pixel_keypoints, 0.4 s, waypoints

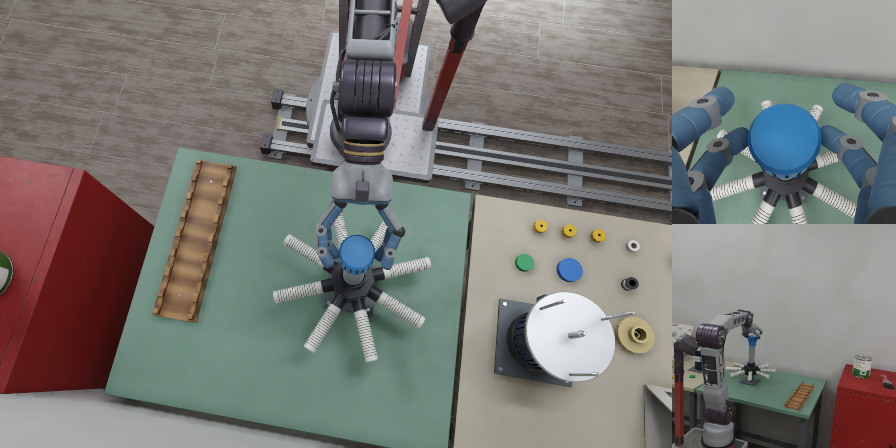R 33 49 738, -4 95 31, -100 -5 1, 72, tips 18 -44 146, 18 44 147, -18 36 147, -18 -36 147. Base. Camera 1804, 0 -30 -95

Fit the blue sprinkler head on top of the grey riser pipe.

R524432498553546496487543498t500492500i500508500m500508499r500492499 B500500500
